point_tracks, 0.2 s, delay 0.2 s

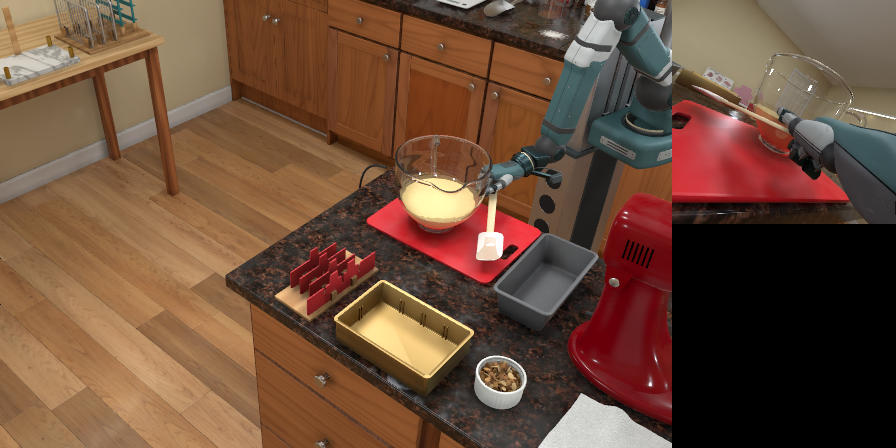R 360 -45 1702, -46 87 15, -81 -34 -48, 0, tips 66 95 80, 23 46 58, 5 45 53. Base. Camera 1915, 1 -80 -60
0: (504.3, 162.2, 1.683)
1: (482.9, 206.5, 1.706)
2: (477.2, 203.6, 1.697)
3: (0.066, 0.095, 0.080)
4: (0.023, 0.046, 0.058)
5: (0.005, 0.045, 0.053)
base: (0.000, 0.000, 0.000)

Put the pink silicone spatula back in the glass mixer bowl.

0: (498.9, 171.2, 1.700)
1: (477.6, 215.0, 1.723)
2: (472.0, 212.1, 1.714)
3: (0.065, 0.095, 0.080)
4: (0.023, 0.047, 0.055)
5: (0.005, 0.047, 0.052)
